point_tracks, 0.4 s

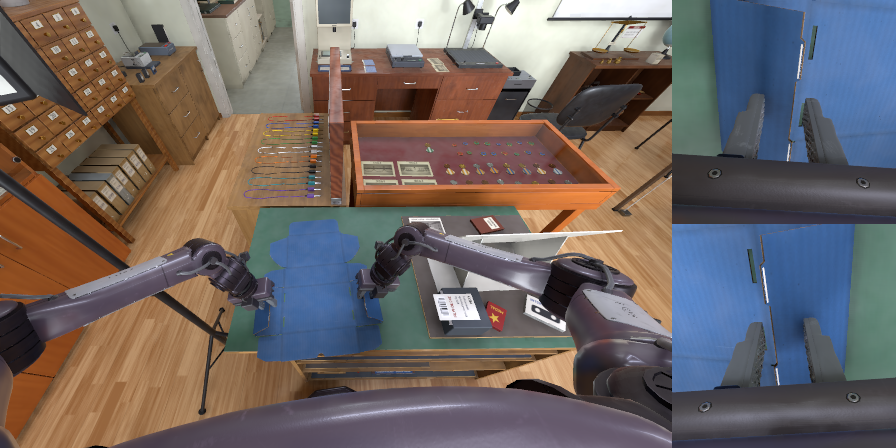R 93 218 755, -24 63 74, 97 8 25, 30. L -205 240 736, 24 59 77, 97 -22 -12, 30. Base. Camera 786, 0 -63 -78
0: (379.6, 275.3, 0.667)
1: (357.4, 293.6, 0.749)
2: (372.6, 293.7, 0.761)
10: (246.1, 287.3, 0.643)
11: (274.5, 301.3, 0.733)
12: (259.0, 304.3, 0.739)
base: (0.000, 0.000, 0.000)

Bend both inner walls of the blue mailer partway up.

0: (385.8, 259.9, 0.647)
1: (361.4, 280.5, 0.730)
2: (381.2, 280.4, 0.744)
10: (236.1, 272.8, 0.622)
11: (267.8, 288.9, 0.712)
12: (246.7, 292.9, 0.718)
